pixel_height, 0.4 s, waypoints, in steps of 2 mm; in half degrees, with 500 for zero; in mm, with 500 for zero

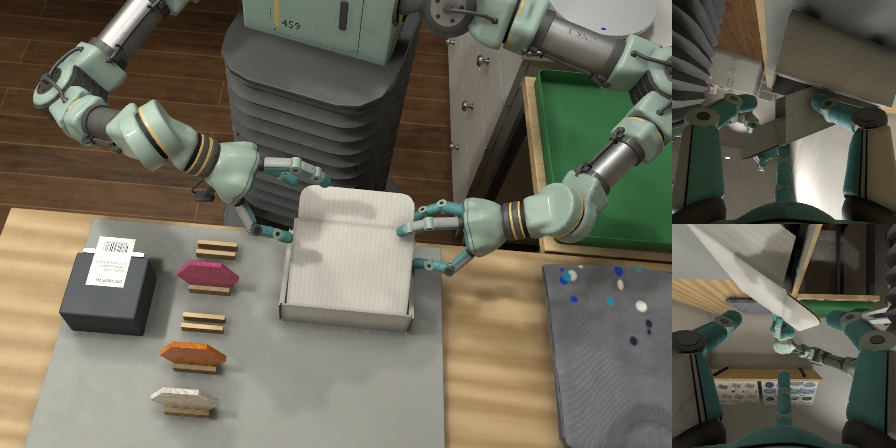R -9 838 553, 84 54 -5, 31 -41 86, 105, tips 0 -60 147, 52 30 147, -53 31 147. L 183 928 543, -88 47 6, 29 64 -71, 70, tips 0 43 147, 37 -21 146, -37 -22 146. Camera 1854, 5 85 52, 100 -6 0

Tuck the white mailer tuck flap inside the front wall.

R344196517483490508501t500500500i500500500m500500500 L413236463500500500497t500499500i500500500m504501499
